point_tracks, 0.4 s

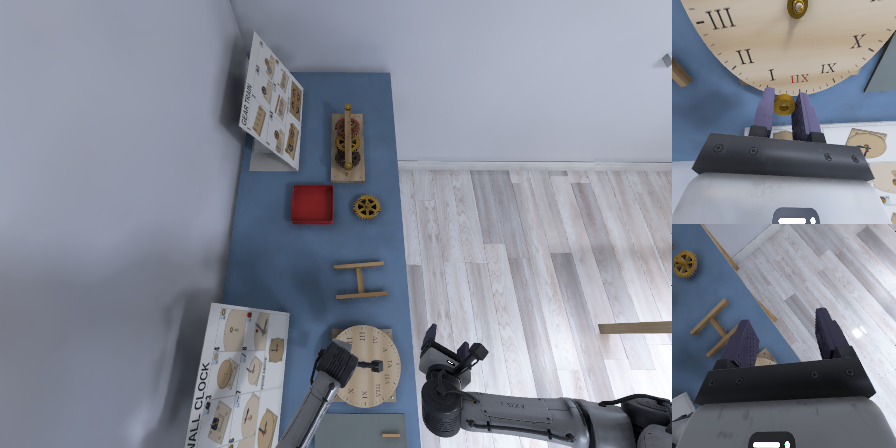R 266 281 696, 38 -39 84, 87 47 -18, 71. L 3 373 805, 0 36 93, -30 89 -34, 25. Base. Head 0 69. Camera 984, 0 -36 -93
0: (442.2, 382.3, 0.595)
1: (428.3, 329.9, 0.704)
2: (463.6, 350.2, 0.688)
10: (336.3, 360.9, 0.693)
11: (333.9, 365.7, 0.797)
12: (338.6, 348.8, 0.812)
base: (0.000, 0.000, 0.000)
head: (0.001, 1.202)

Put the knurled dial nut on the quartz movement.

0: (442.2, 382.3, 0.595)
1: (428.2, 329.9, 0.704)
2: (463.5, 350.2, 0.687)
10: (365.0, 369.9, 0.684)
11: (358.6, 368.1, 0.793)
12: (363.2, 362.0, 0.799)
